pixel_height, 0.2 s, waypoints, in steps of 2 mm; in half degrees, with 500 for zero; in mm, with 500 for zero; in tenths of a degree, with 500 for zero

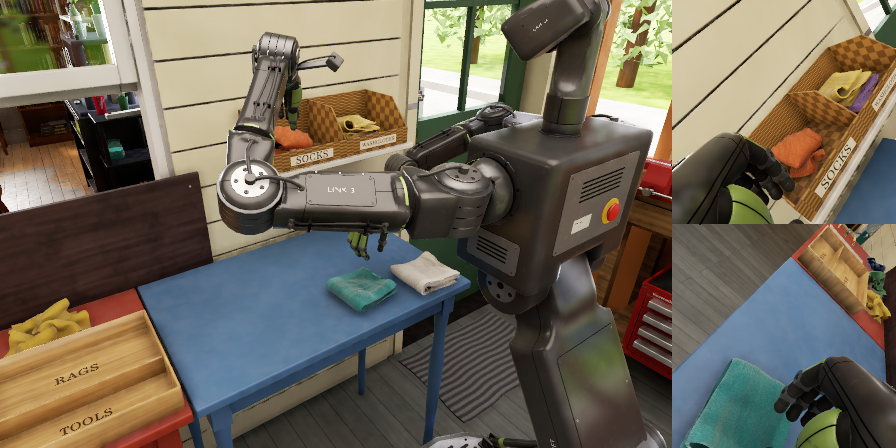R 84 611 1015, 5 99 12, -83 11 -54, 32, tips 15 23 125, 21 70 125, 4 70 125, -13 71 121, -28 73 109. L -99 263 1007, -2 96 29, 7 29 -95, 26, tips 15 -26 124, 21 -67 125, 4 -68 125, -12 -68 122, -28 -70 109. Base. Camera 1536, -1 46 89, 100 2 0

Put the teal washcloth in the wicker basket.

R363259454500497500500t500500500i500500500m500500500r500500500l500500500 L284125632499505500501t500500500m500500499r500500500l500500500
